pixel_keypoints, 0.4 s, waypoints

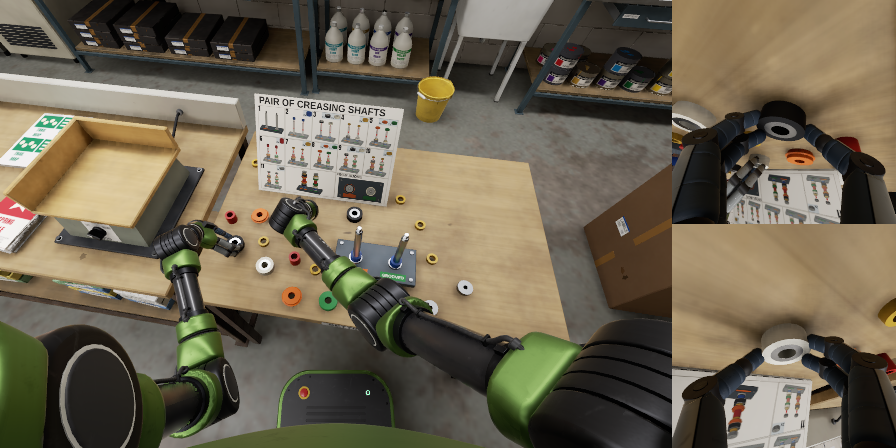R -134 -21 988, -32 11 94, -86 37 -34, 41, tips 0 -29 144, 12 32 146, -12 27 146. L -327 57 940, 44 23 87, -64 -60 48, 41, tips 0 29 144, 12 -32 147, -12 -27 146. Base. Head 0 58. Camera 857, 0 -52 -85

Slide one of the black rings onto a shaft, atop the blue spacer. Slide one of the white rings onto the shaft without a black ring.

R501447360490459373478470370t500520493i500480495m500486496 L392490373420498386428513390t500481495i500520495m500515496 B500500500
